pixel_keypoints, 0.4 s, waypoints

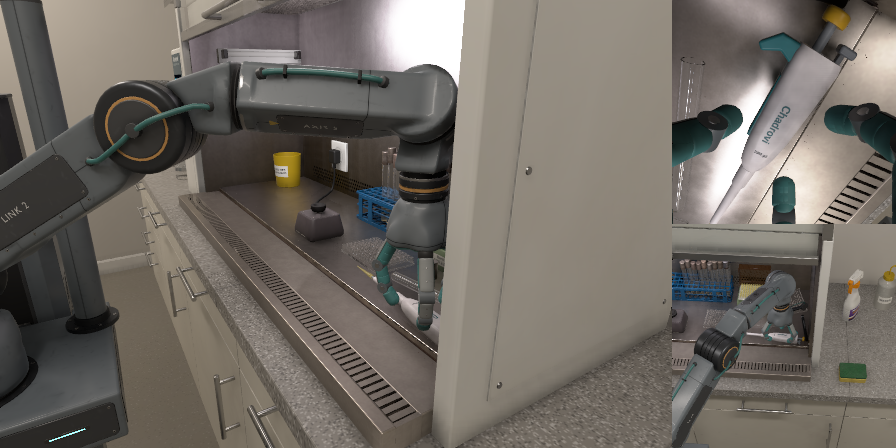R 113 106 566, 4 94 34, -90 18 -39, 63, tips 0 -40 146, 34 20 146, -35 20 146. Camera 323, -1 -95 -32

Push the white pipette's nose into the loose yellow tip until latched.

R585503507608615508556639505t500500500i500500500m500500500
